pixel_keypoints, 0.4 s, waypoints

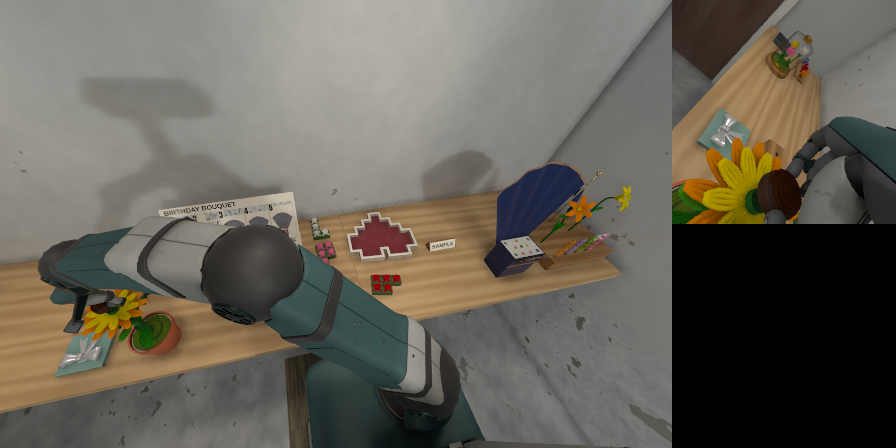R -529 183 548, 0 54 84, -100 -3 2, 21, tips 16 21 106, 17 71 107, 7 43 68. Base. Head -12 49. Camera 797, 0 -66 -75

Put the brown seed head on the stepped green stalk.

R219594502278619502264618502t500502500i500498499m500500500 B500500500
